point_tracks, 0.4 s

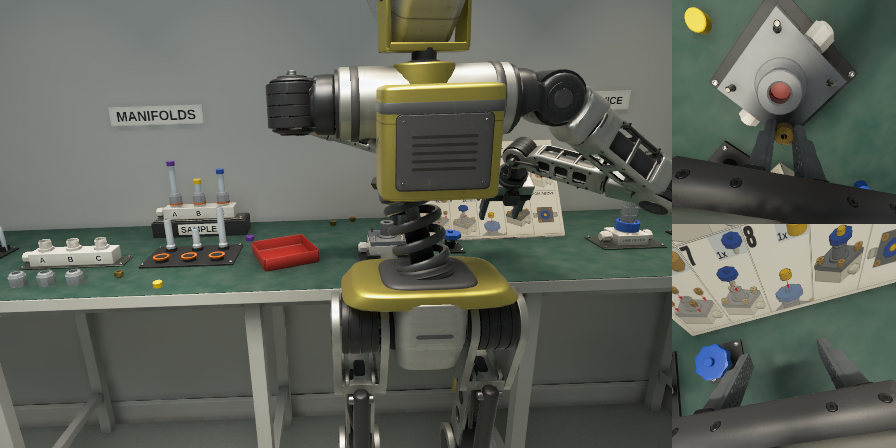R 435 -27 1193, 4 66 75, 100 -3 -2, 76. L 171 4 1226, 3 95 29, -49 -24 84, 21. Base. Camera 451, -3 -95 -30
0: (509.2, 180.2, 1.103)
1: (479.4, 213.5, 1.194)
2: (515.8, 212.4, 1.192)
10: (397.4, 181.4, 1.191)
11: (392.7, 222.6, 1.243)
12: (401.6, 226.2, 1.209)
base: (0.000, 0.000, 0.000)

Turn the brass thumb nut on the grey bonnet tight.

10: (397.4, 181.5, 1.190)
11: (386.9, 224.2, 1.231)
12: (407.4, 224.6, 1.221)
